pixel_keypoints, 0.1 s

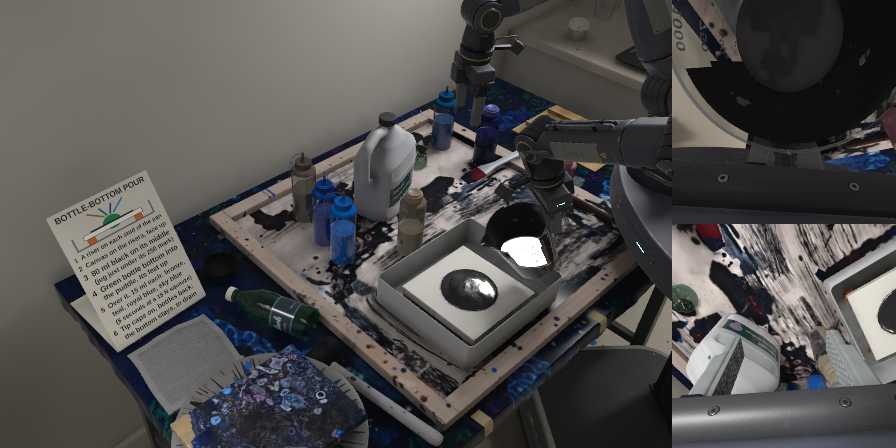R 289 -249 1478, 0 77 64, 25 62 -74, 74. L 438 0 1354, 32 68 66, -19 -63 75, 12. Base. Camera 1854, 0 -76 -64

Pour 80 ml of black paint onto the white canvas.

R637254500 L697436497711489492716498499 B500500500
